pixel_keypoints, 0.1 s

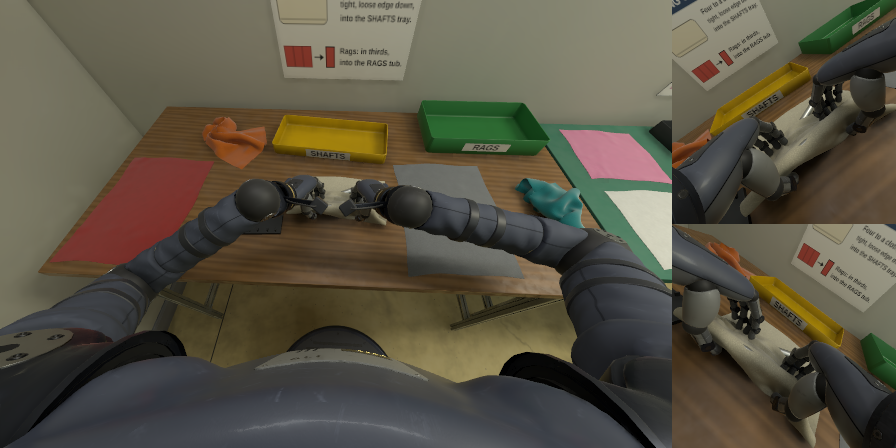R 56 -37 594, -20 43 88, -16 -90 41, 34, tips 16 26 123, 21 74 125, 4 75 125, -13 72 122, -28 74 110. L -52 -47 593, 21 44 87, -25 89 -38, 47, tips 15 -20 124, 21 -81 125, 4 -83 125, -13 -78 122, -27 -79 109. Base. Head 3 58. Camera 1351, 0 -53 -85

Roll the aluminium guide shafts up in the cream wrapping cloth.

R535436503522488505518466499t499500500i500498500m500499500r500500500l500497500 L465433512477486514482462503t500497500i500504500m500504500r500502499l500501500 B500500500
